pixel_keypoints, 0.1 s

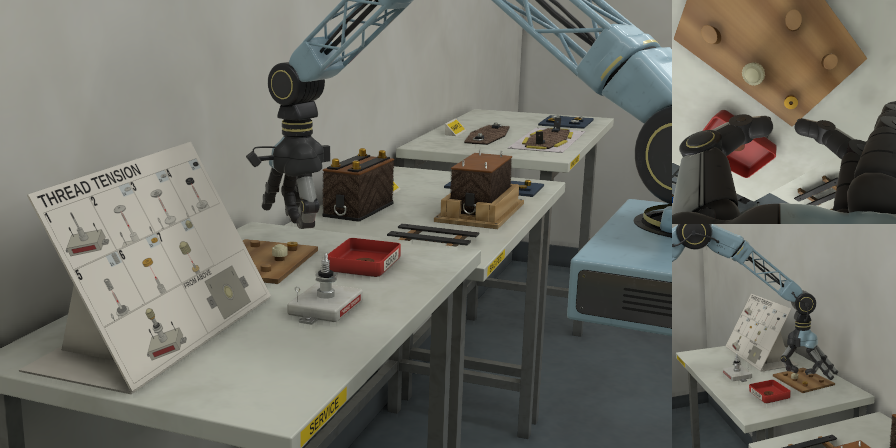R -73 -1 1929, 1 96 26, -34 -25 91, 26, tips 0 -26 158, 30 124 157, 0 24 160, -30 122 159. Camera 578, 0 -96 -27

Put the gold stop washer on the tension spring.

R456419506460512505454501508t500500500i500500500m500500500r500504497
